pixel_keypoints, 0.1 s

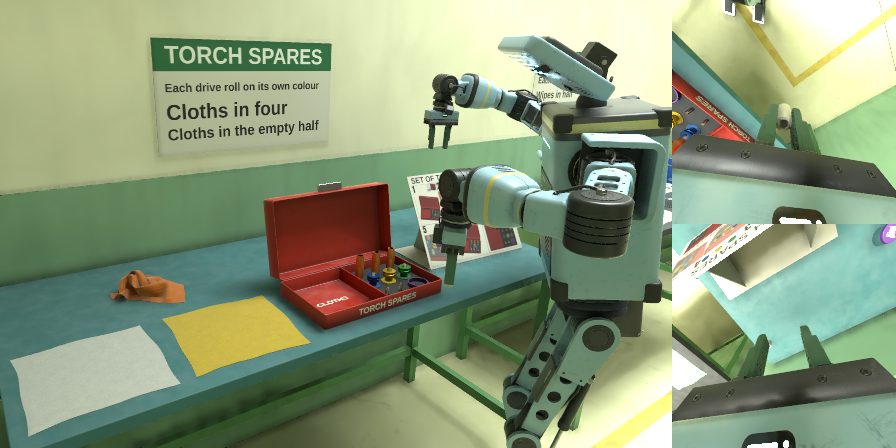R 360 -278 1884, -5 95 32, -95 5 -31, 45. L 250 116 1176, -4 95 32, -25 30 -92, 18. Base. Camera 665, 4 -95 -32

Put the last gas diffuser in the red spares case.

R606328521609378521594378521 L618500500611581503612573497 B500500500
